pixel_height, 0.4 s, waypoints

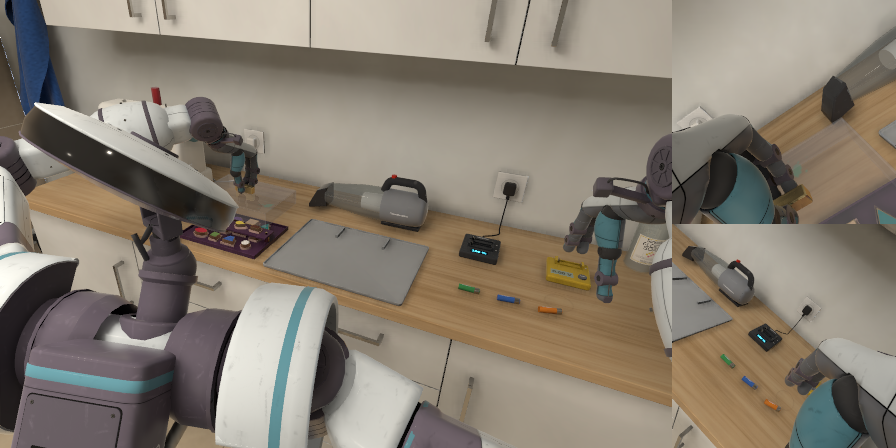R 437 389 596, 0 100 0, 16 0 99, 119, tips 21 -14 152, 30 130 154, 6 130 155. L -252 504 1153, 1 100 2, -40 2 -92, 10, tips 21 -43 153, 34 -73 155, 10 -73 154. Base. Camera 623, 1 48 88, 100 -3 0

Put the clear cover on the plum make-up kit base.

R588264234500500500500 L232194119498500500490t503472489i497513495m498513494 B500500500
